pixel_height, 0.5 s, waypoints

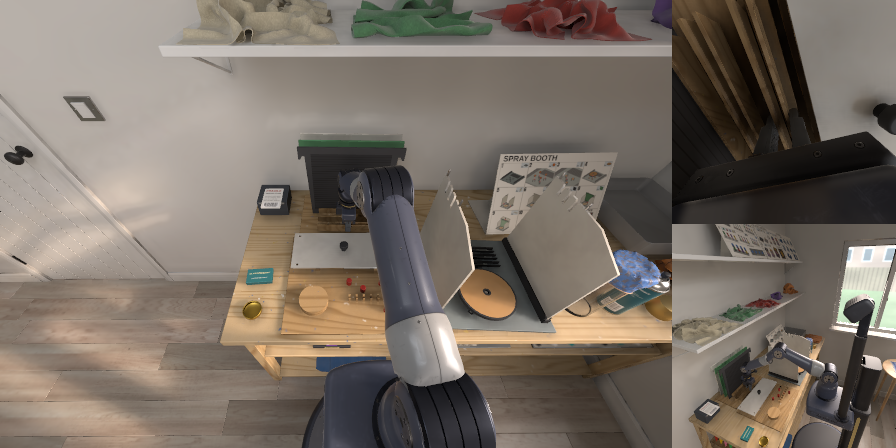R 46 753 650, 0 100 0, -3 0 -100, 18. Base. Head 0 49. Camera 786, 0 75 66, 100 0 0

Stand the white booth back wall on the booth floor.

R347226033499502500510 B500500500
